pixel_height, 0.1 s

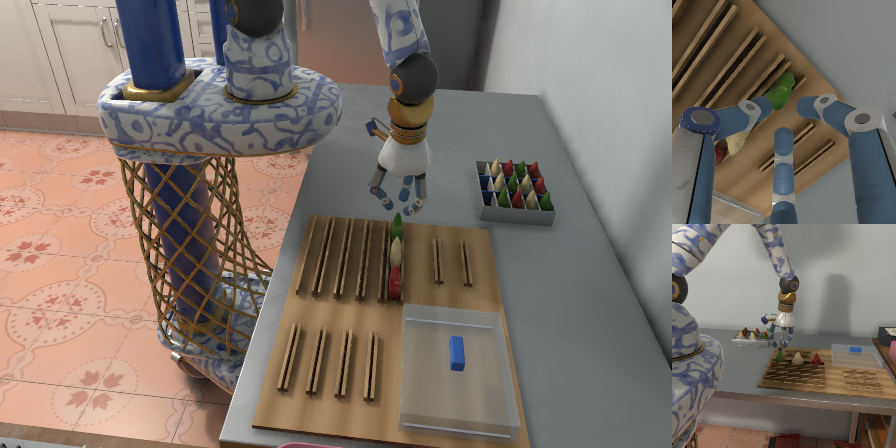R 128 539 798, 2 99 14, 99 -4 13, 24, tips 0 -20 147, 18 10 147, -18 10 146. Base. Camera 629, 1 60 80, 100 -2 0

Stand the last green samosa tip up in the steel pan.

R399204083499500500500t500500500i500500500m500501500 B500500500
